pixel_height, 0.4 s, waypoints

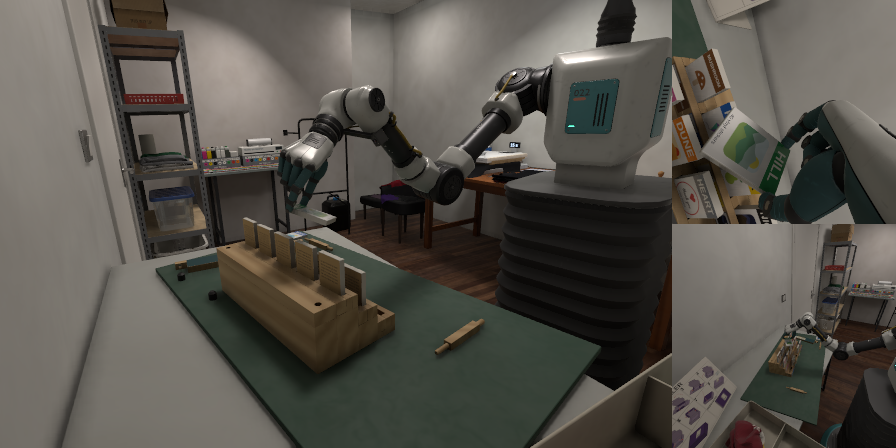R -80 150 647, -38 92 -3, -27 -14 -95, 34, tips 15 13 124, 15 79 125, 6 45 62, -10 43 56, -22 41 51. Base. Camera 387, -1 29 96, 100 4 0

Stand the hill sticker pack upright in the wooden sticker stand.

R300212216500465530485t501516498i501486498m500500500r500500500l501500501 B500500500
